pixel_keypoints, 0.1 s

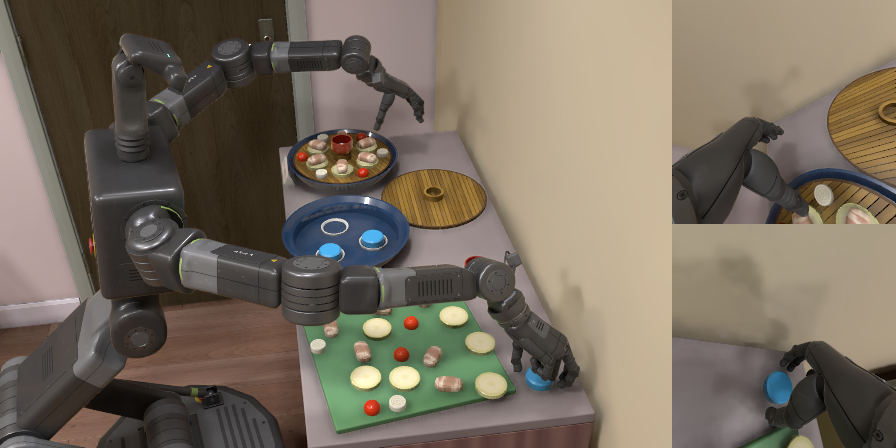R 366 265 1388, 4 81 58, 91 21 -37, 64, tips 15 8 124, 24 86 125, 7 86 125, -10 40 66, -21 39 60. L 161 -262 1983, 5 81 58, -95 22 -23, 96, tips 15 12 123, 21 -106 124, 4 -106 125, -13 -107 122, -28 -104 102. Base. Camera 1063, -5 -81 -58

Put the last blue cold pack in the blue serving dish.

R709647501677710502726731500t500500500i500500500m500500500r500500500l500500500 L561282500540353500582340500 B500500500
